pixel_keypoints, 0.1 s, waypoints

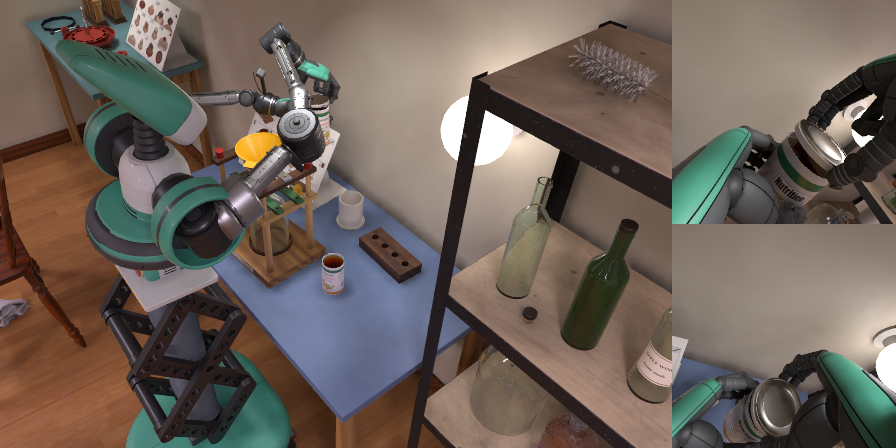R -54 -345 1605, 1 77 64, 95 -21 23, 63, tips 15 9 124, 24 87 125, 6 86 125, -10 43 56, -22 42 51. L -55 -289 1649, 59 67 -44, -79 40 -46, 58, tips 16 -14 124, 20 -87 127, 4 -87 125, -13 -86 121, -27 -86 110. Base. Camera 2045, 1 -75 -66

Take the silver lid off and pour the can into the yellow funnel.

R478253500467317501491311499t501524497i498486500m500488498r500499500l501500500 L457311500471352501489342497t501472494i500506500m501517497r501504500l500500500 B500500500
